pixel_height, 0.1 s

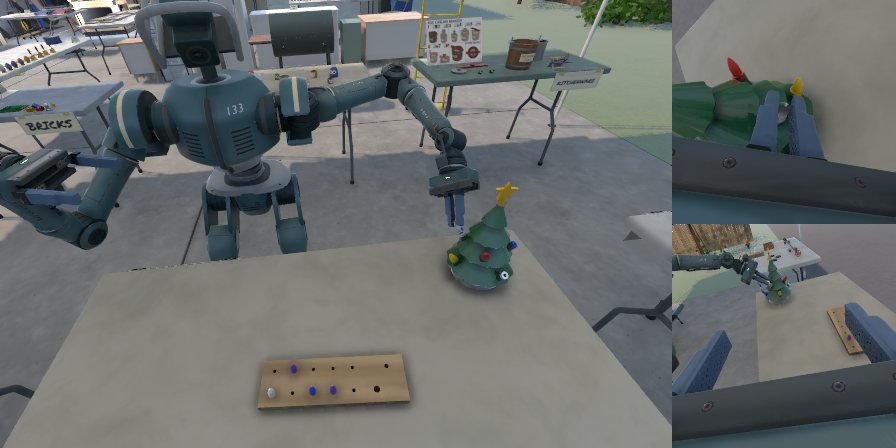R -448 289 474, 99 14 -1, -1 -3 -100, 110. L 274 508 579, -2 64 -77, -66 56 49, 12. Base. Camera 659, -3 66 75, 100 4 0

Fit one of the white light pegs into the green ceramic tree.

L456222147500501500488 B500500500
